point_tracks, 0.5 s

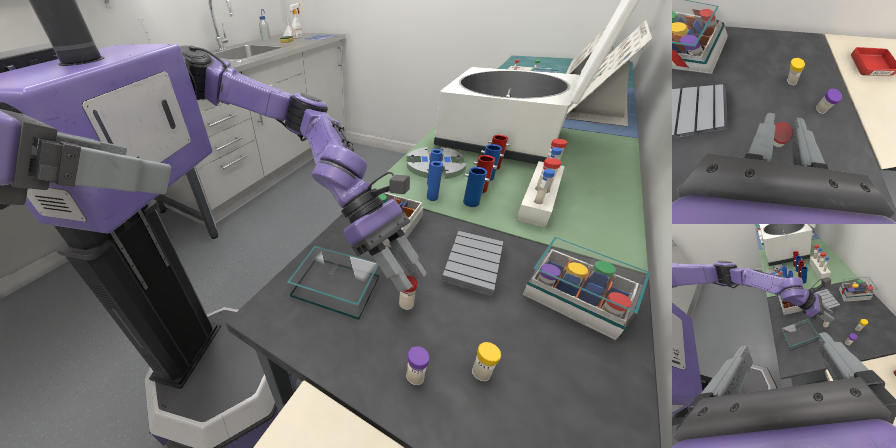R -211 -59 338, 58 5 81, 77 30 -57, 94. L 120 86 535, 54 84 -7, -74 44 -50, 27. Camera 482, -6 -79 -61
0: (-48.2, 134.0, 0.240)
1: (109.0, 155.6, 0.370)
2: (155.7, 177.6, 0.306)
10: (367.8, 214.5, 0.544)
11: (399.0, 283.7, 0.524)
12: (417.3, 268.5, 0.547)

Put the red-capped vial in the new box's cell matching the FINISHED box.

0: (-48.5, 133.4, 0.240)
1: (108.8, 155.2, 0.370)
2: (155.4, 177.1, 0.306)
10: (372.8, 151.8, 0.552)
11: (404.9, 216.7, 0.534)
12: (420.5, 206.1, 0.554)
